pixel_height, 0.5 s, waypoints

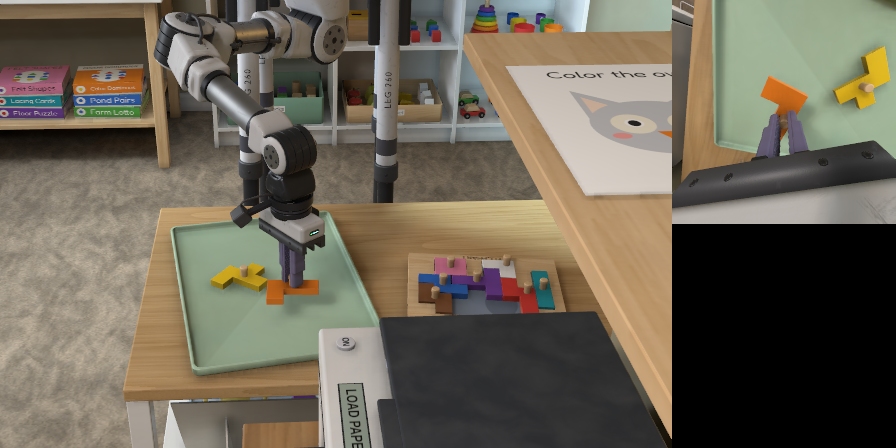R -63 823 1259, 0 100 0, -65 0 76, 12. Base. Camera 903, 0 50 87, 100 -1 0

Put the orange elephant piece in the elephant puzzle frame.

R329266099499437500488 B500500500
